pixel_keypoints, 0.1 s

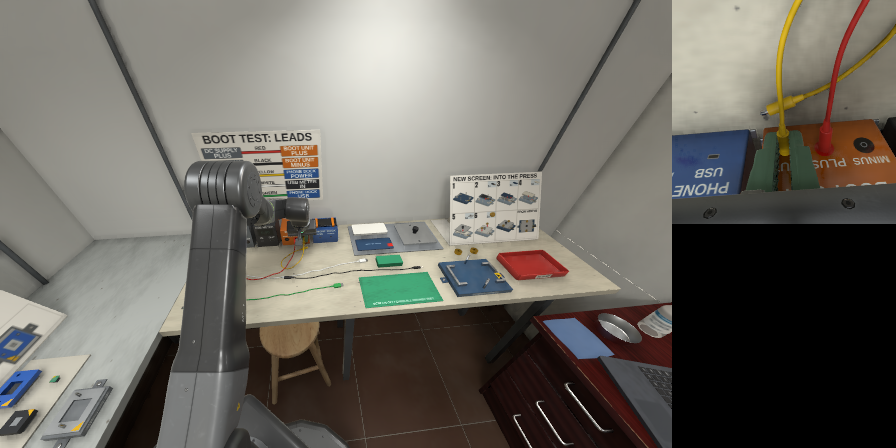R -137 65 955, -4 52 86, -100 6 -8, 9. Base. Camera 666, 0 -80 -60

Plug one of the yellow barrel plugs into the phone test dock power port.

R465500500470521499465522500
